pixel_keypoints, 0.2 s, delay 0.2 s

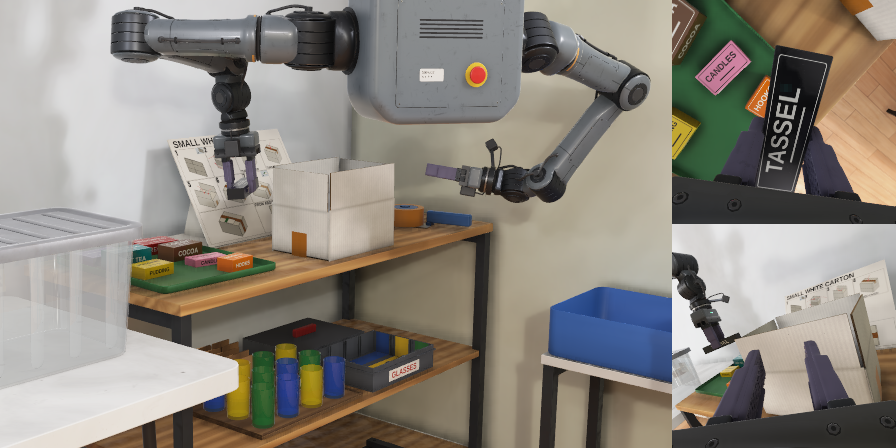R 234 -131 2535, -97 -18 17, 17 -2 99, 40. L -214 -83 2354, 9 97 23, 98 -5 -19, 39. Base. Camera 551, 1 -98 -19

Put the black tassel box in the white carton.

R642432500593418500595419500 L433330525451402532429408523 B500500500
